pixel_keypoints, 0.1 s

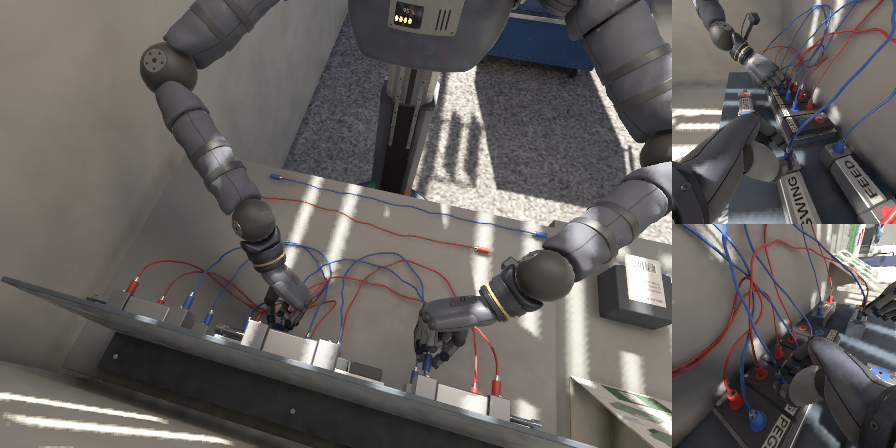R -110 197 728, -34 90 27, 94 31 15, 1, tips 15 36 124, 16 59 125, 7 45 63, -10 43 56, -22 42 51. L 154 220 622, -25 93 26, 94 30 -18, 1, tips 15 -36 124, 16 -60 126, 7 -45 63, -10 -43 56, -22 -42 51. Base. Camera 848, -1 -48 -88

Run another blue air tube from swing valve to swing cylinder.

R461573496437653497446656496t501512496i502488496m499500500r500500500l500500500 L617607496597706496586700494t501487495i502515495m500500500r500500499l501500500 B500500500
